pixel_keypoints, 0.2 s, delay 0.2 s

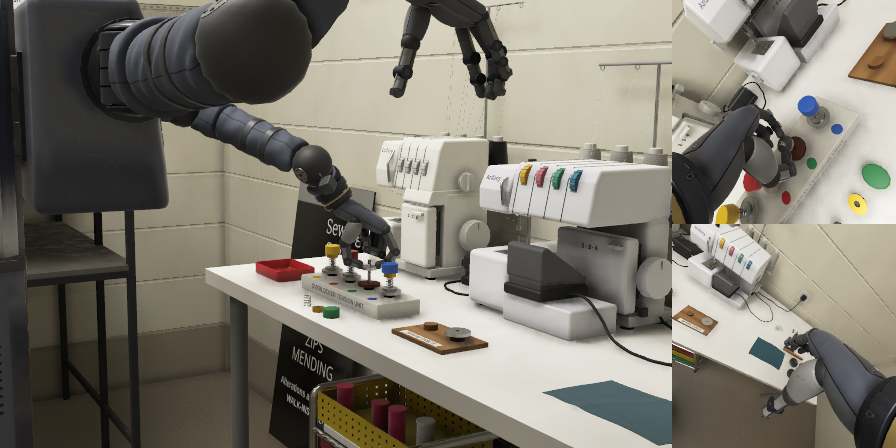R 124 -158 1025, -1 99 15, 91 -6 42, 96, tips 15 -12 123, 21 106 124, 4 106 125, -13 107 122, -28 104 102. L 61 86 1641, -1 99 15, -99 1 -10, 11, tips 18 -28 107, 18 -65 108, 7 -44 63, -10 -42 57, -22 -42 51. Base. Camera 1134, 1 -99 -15

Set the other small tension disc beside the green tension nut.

R607141500 L528442494522538494533538493t501492496i501509496m500500500r500500500l501500501 B500500500
